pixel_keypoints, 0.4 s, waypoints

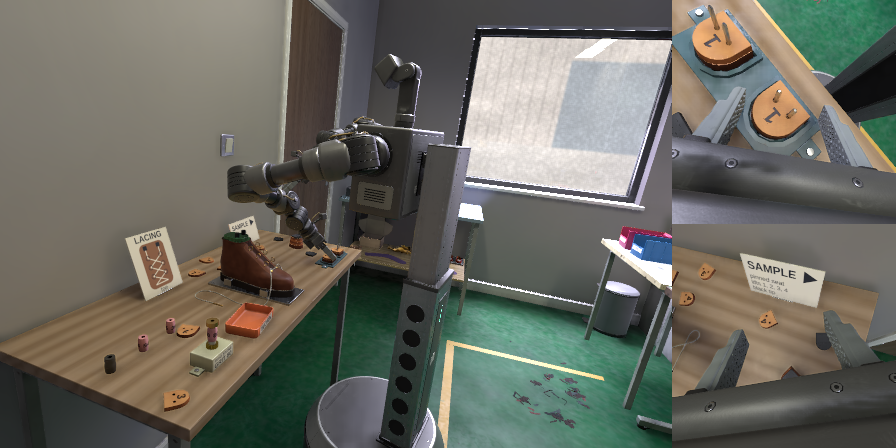R -219 -154 1600, -73 68 7, -16 -27 95, 76. L -28 120 1484, 58 68 45, 37 27 -89, 74. Base. Camera 544, 9 -96 -26

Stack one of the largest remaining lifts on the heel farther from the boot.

R469418500 L457492484479527501467517493 B500500500
